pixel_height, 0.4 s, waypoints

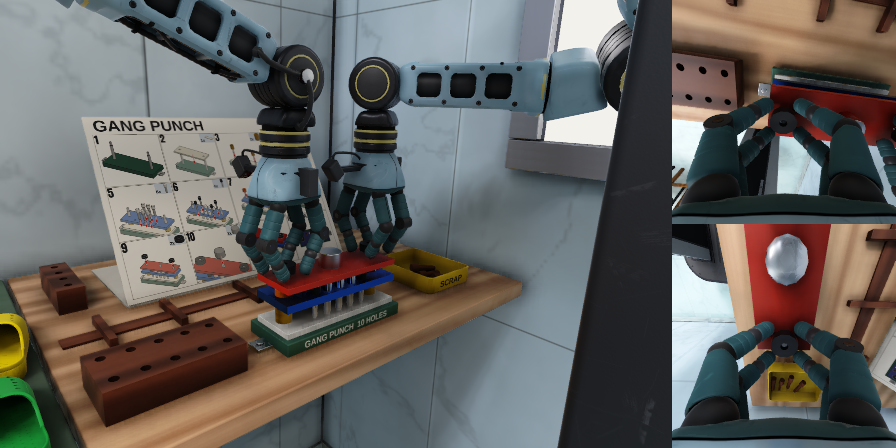R 56 192 635, 1 100 0, -69 0 73, 20, tips 19 -18 131, 19 18 131, -19 18 131, -19 -18 131. L -58 192 535, 0 100 0, 66 0 75, 20, tips 18 18 131, 19 -18 131, -19 -18 131, -19 18 131. Base. Camera 295, 1 25 97, 100 -3 0

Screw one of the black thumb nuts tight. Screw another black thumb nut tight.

R369241104500378500501i500501500m500500500r500500500 L284263102500378500501t500501500i500500500m500500500r500500500 B500500500
